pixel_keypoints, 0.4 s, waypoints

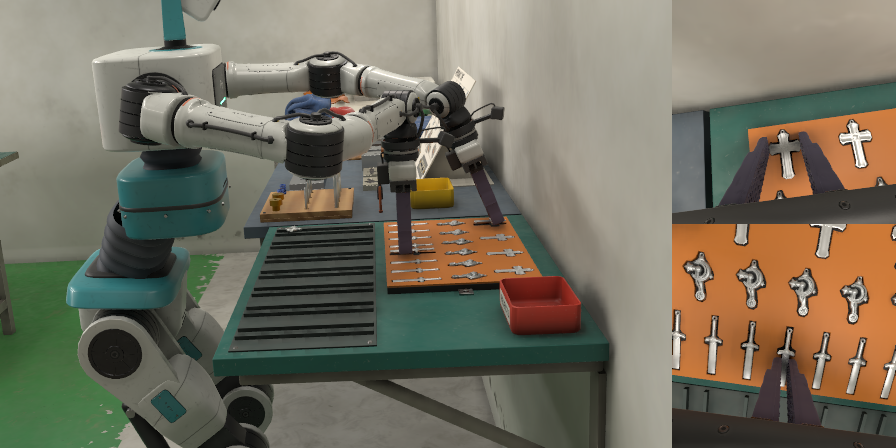R 129 40 1593, 7 96 26, -4 27 -96, 8. L 327 -20 1753, 42 88 22, -4 26 -97, 43. Base. Camera 1291, -6 -96 -26

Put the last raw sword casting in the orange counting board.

R565438500567529498568534503 L635408500659491503655481498 B500500500
